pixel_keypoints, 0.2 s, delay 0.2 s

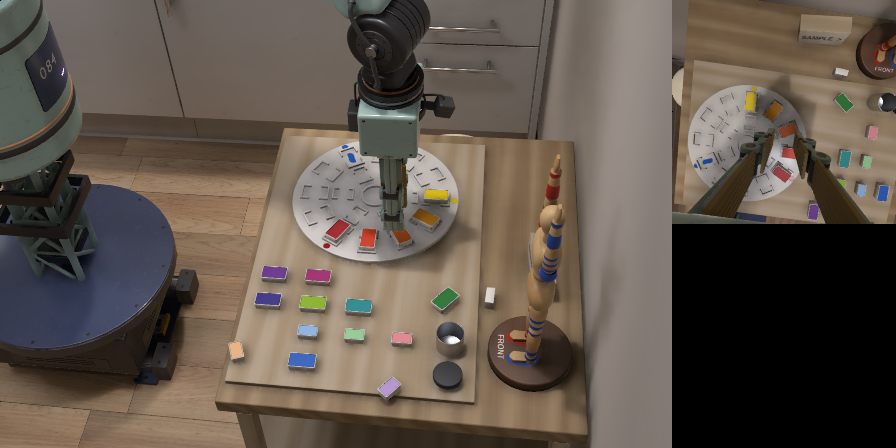R 92 -27 1411, 7 66 75, -14 75 -65, 38. Camera 1129, -6 -66 -75

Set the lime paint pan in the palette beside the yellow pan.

R503454463510514466505558465
